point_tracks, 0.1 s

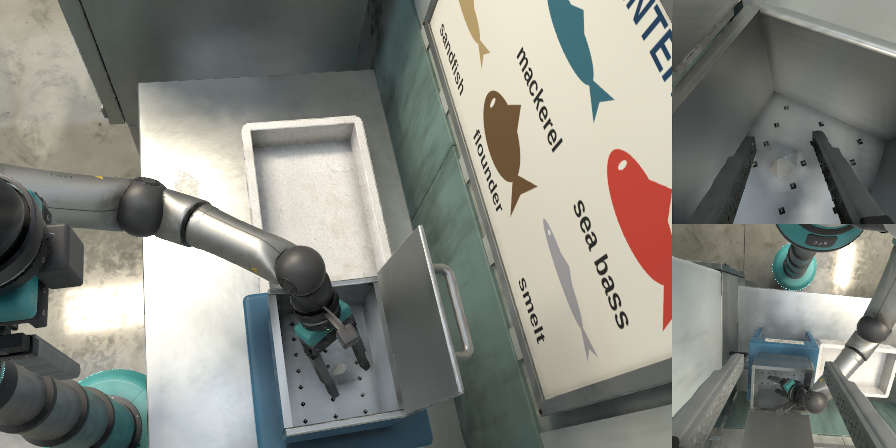R -221 73 465, -11 42 90, -16 -90 40, 80. L 19 244 912, 30 79 54, -75 55 -38, 56. Camera 1267, 11 -43 -90
0: (5.2, 258.6, 0.357)
1: (63.3, 373.9, 0.445)
2: (66.9, 256.1, 0.486)
10: (323.8, 323.2, 0.847)
11: (329.2, 390.4, 0.897)
12: (364.1, 359.6, 0.926)

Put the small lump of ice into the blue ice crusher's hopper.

10: (316.5, 311.3, 0.818)
11: (323.8, 383.9, 0.863)
12: (360.9, 352.8, 0.892)
